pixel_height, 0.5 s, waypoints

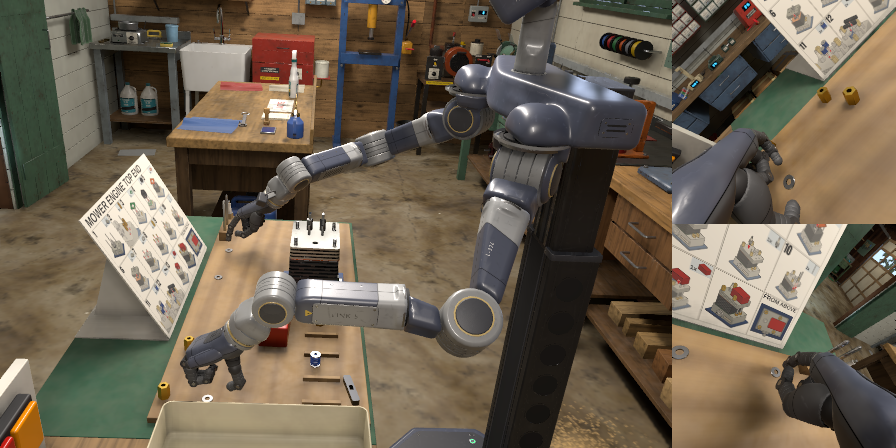R -186 672 1361, 0 100 0, -90 0 43, 0, tips 33 78 94, 29 110 121, 5 40 64, -10 38 58, -22 37 55. L -178 683 806, 0 100 0, 98 0 -20, 29, tips 15 -16 114, 15 -77 114, 6 -43 73, -10 -40 64, -21 -39 59. Base. Camera 722, 2 41 91, 100 -6 0

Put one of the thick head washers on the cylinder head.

R250241049500500500500t500501500i500500500m500500501r500500500l500500501 L207390032500531500498t501498492i501501494m500500502r500500502l500500500 B501500500
